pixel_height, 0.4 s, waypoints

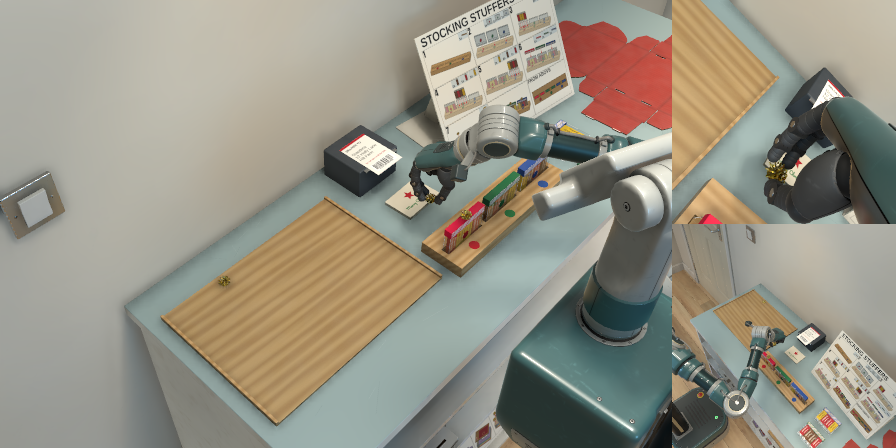R 164 1023 1040, 0 100 1, -83 -1 55, 15, tips 15 30 124, 24 60 126, 6 62 125, -10 42 56, -22 42 51. Base. Camera 1149, -1 73 69, 100 2 0

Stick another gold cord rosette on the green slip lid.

R484172136500515499485t501513496i498492498m500495498r500500500l501499500 B500499500
